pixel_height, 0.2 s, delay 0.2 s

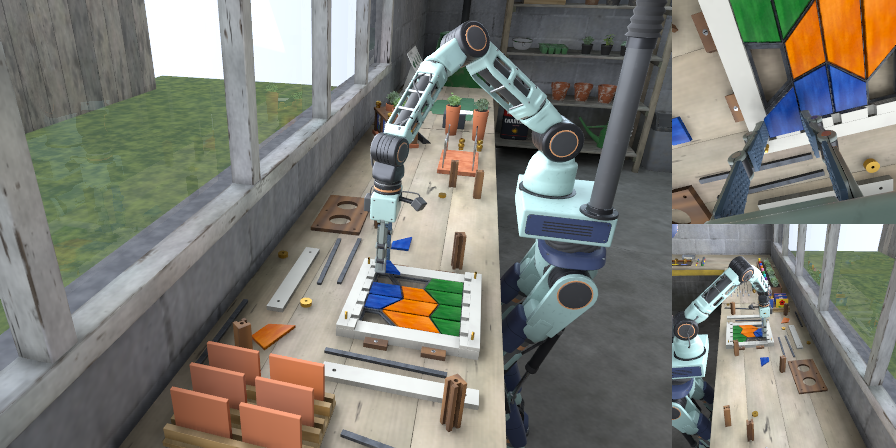R 123 633 1123, 0 100 1, -25 0 -97, 51. Base. Camera 708, 0 43 90, 100 -1 0

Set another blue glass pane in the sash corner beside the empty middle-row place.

R382259068500500500495
